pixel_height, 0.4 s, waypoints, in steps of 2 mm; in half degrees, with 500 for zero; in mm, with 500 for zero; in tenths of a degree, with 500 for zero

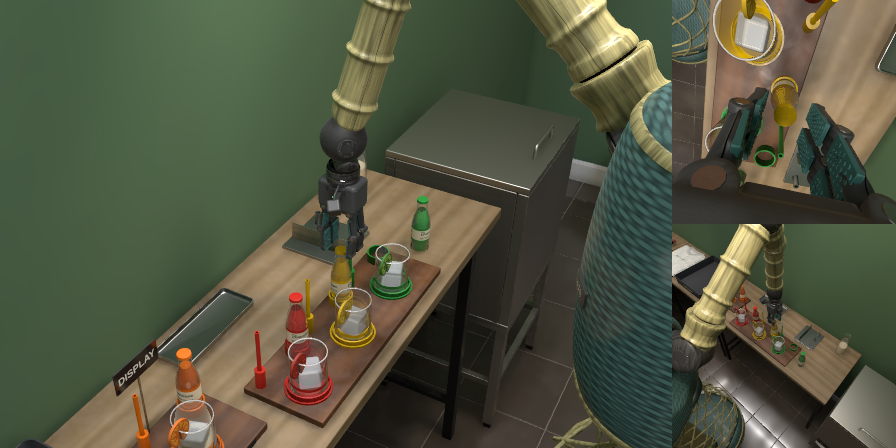R 12 937 1292, -1 100 0, -86 -1 51, 44. Base. Camera 1946, 0 57 82, 100 0 0

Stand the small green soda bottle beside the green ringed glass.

R364214518500525500499 B500500500
